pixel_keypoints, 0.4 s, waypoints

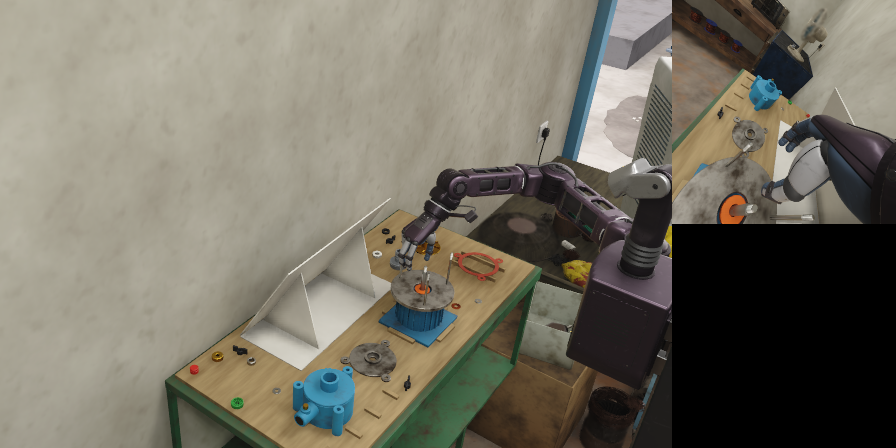R 194 88 1744, -6 84 53, -80 28 -53, 50, tips 12 8 105, 20 71 106, 5 70 105, -9 34 55, -18 32 50. Base. Camera 1238, 5 -84 -54

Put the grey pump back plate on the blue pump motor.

R576500482584561479555567487t500499500i500500500m500500500r500500500l501500499
